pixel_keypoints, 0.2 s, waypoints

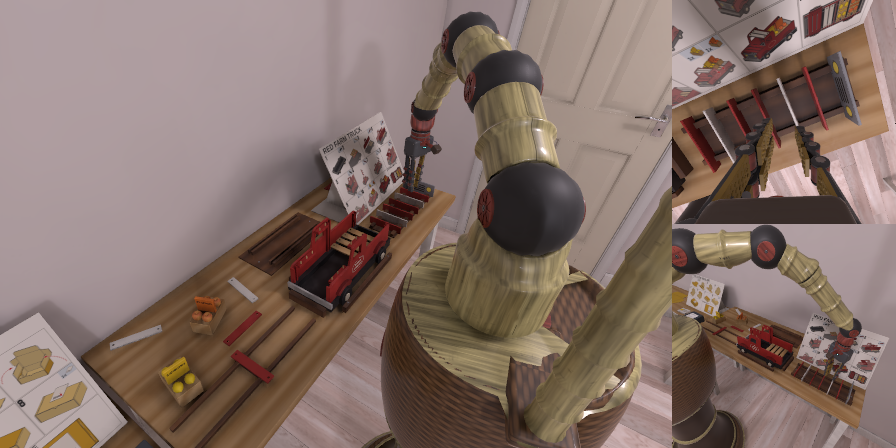R 280 -149 1347, -1 81 59, 81 -33 47, 30. Base. Camera 799, 1 -80 -60

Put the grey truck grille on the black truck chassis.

R584389534575436532583428535 B500500500
